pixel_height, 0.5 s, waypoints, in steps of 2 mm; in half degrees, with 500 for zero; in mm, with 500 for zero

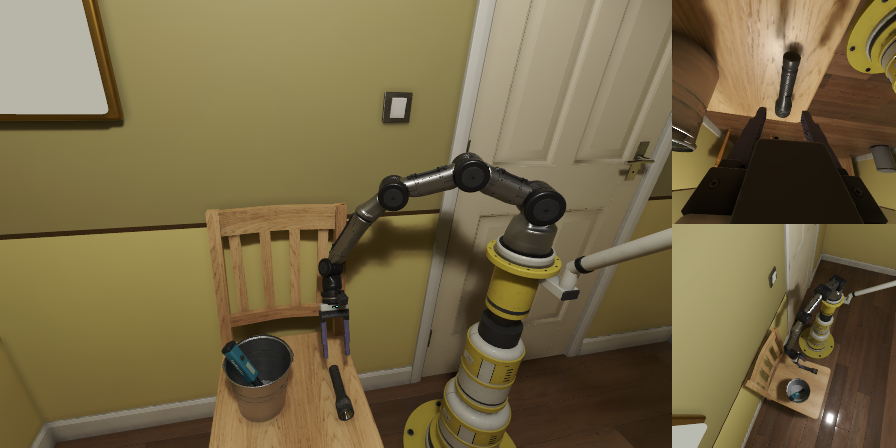R 26 752 718, 10 83 -55, 97 5 24, 51. Camera 1320, 1 44 90, 100 -3 0

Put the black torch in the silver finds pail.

R335368251497504493500
